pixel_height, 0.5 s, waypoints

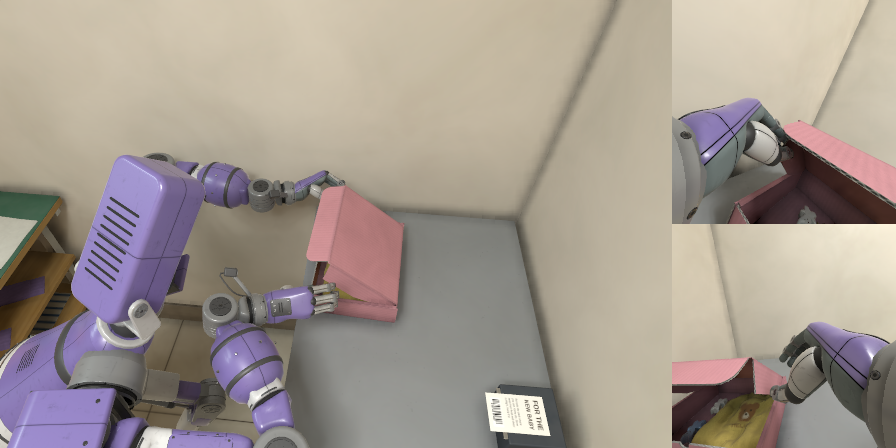R -26 832 560, 54 57 62, 83 -46 -31, 41, tips 15 19 124, 21 75 125, 4 75 125, -13 76 122. L 33 858 866, 87 35 -35, -48 41 -78, 0, tips 17 -40 124, 21 -58 127, 4 -50 123, -12 -48 121. Base. Camera 1002, 1 74 67, 100 -1 0

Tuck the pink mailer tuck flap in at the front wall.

R321260222480487517509t500497500i500503500m500503500r500503500 L344198143500500500500t494490496i499514495m500501499r500499500 B500500500
